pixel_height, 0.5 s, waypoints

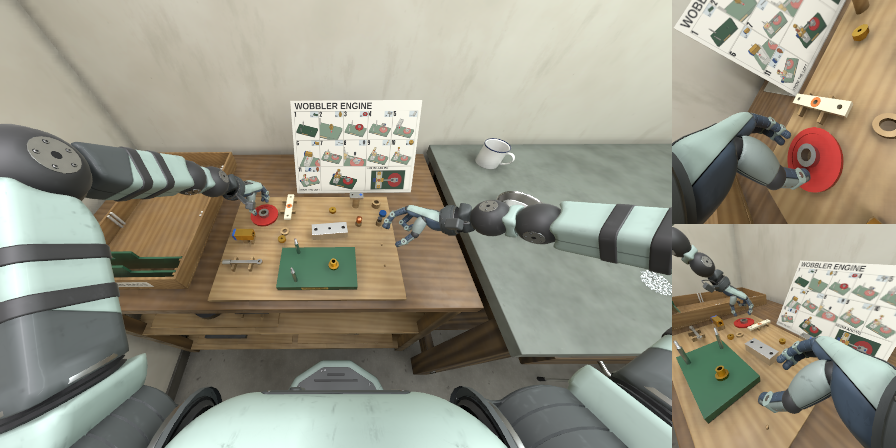R 141 454 315, -67 70 -25, -35 1 94, 44, tips 13 10 105, 20 67 106, 6 67 105, -8 34 55. L -243 533 478, 0 100 -1, -33 -1 -94, 46, tips 13 -10 105, 20 -69 106, 5 -69 105, -8 -34 55. Base. Head 0 53. Camera 595, 0 80 60, 100 0 0

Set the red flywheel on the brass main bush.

R392233141500500500500t500500500i500500500m500500500r500500500 L262211033500500499487t500489499i500506499m500506499r500500499 B500500500
